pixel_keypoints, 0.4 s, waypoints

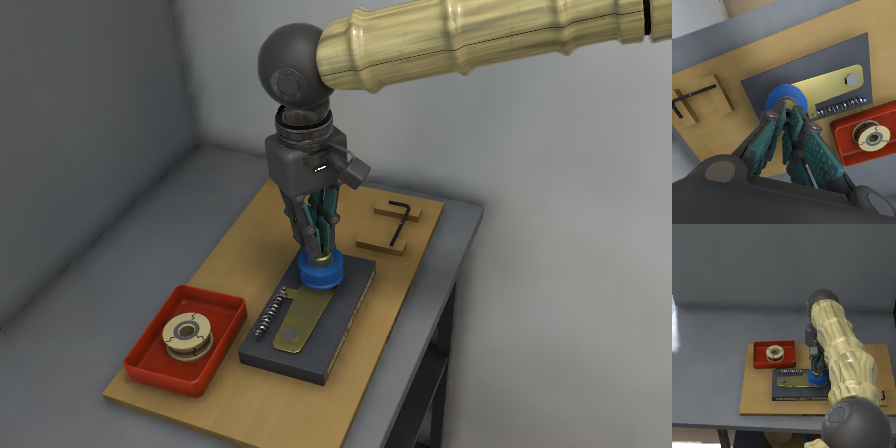R -28 13 846, 4 77 64, -83 38 -40, 8. Camera 660, -5 -77 -64

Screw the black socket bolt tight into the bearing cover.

R479395501493516491478512510
